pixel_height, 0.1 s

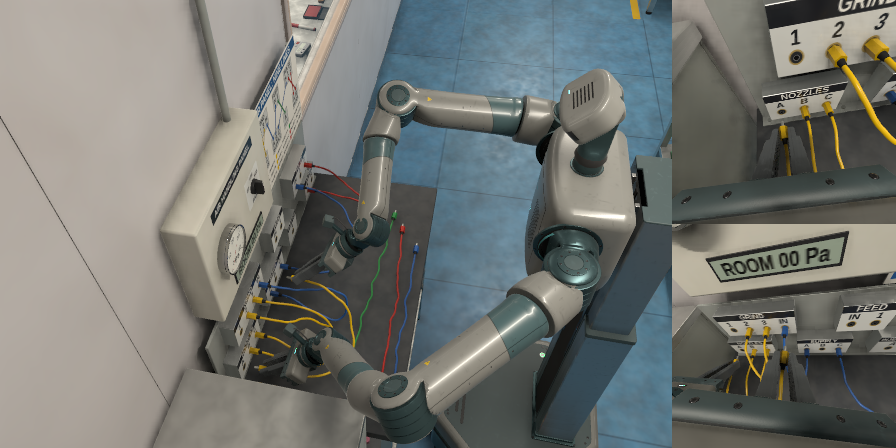R -153 1279 937, -73 68 -1, 24 27 93, 16. L -242 1423 752, -68 71 18, 25 1 97, 16. Base. Camera 1515, -3 75 66, 100 4 0

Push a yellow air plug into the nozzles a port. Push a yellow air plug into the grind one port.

R297277237499498501484 L261367080500499500484 B500500500
